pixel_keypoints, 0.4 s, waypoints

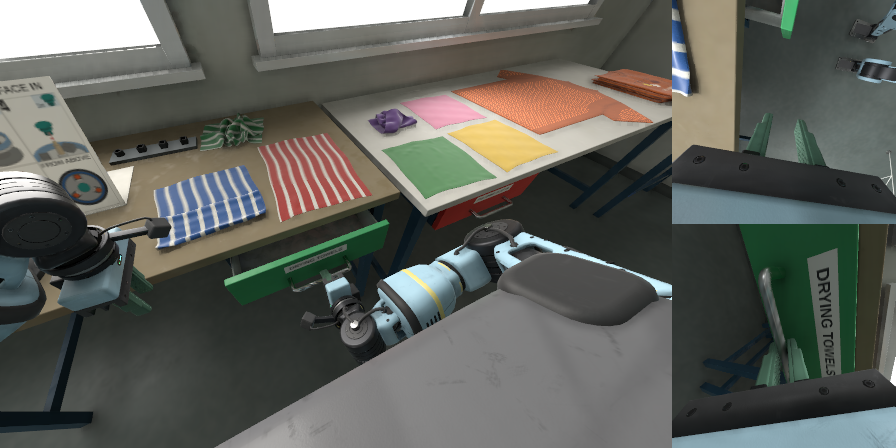R -27 140 590, -37 -33 87, -19 -89 -42, 12. L -337 128 389, -7 66 74, 41 70 -58, 32. Base. Head -25 50. Camera 1233, 0 -64 -77

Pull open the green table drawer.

R539723326512657357511648363 L256552499 B500500500 E500500
